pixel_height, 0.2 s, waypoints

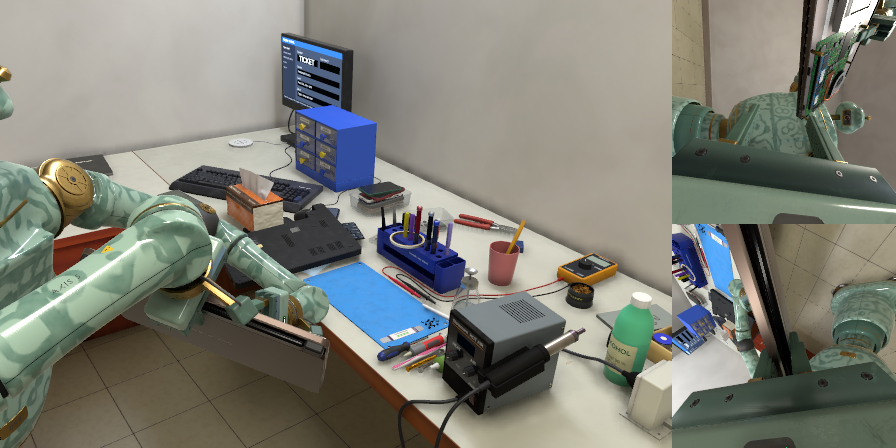R -167 446 677, -3 79 62, -34 57 -75, 17. L -167 655 914, -59 -20 -78, 4 -98 22, 65. Camera 766, 1 43 90, 100 -2 0

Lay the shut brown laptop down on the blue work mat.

R198304325504500501484 L238347104486494512500
